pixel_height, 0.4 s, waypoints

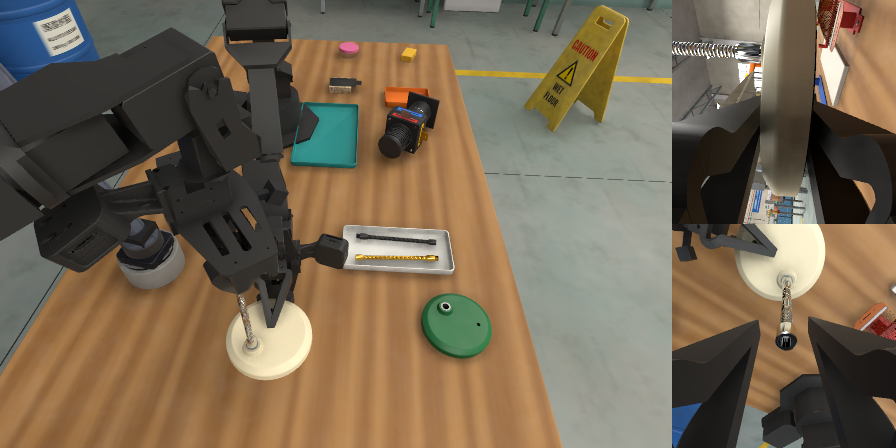R -98 322 219, -4 100 -4, 56 -1 -83, 28. L -77 480 251, 10 -6 -99, -2 100 -6, 17. Camera 585, 1 75 67, 100 -1 0

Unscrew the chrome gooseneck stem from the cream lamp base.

R231275263498548498499 L273322105500500500496
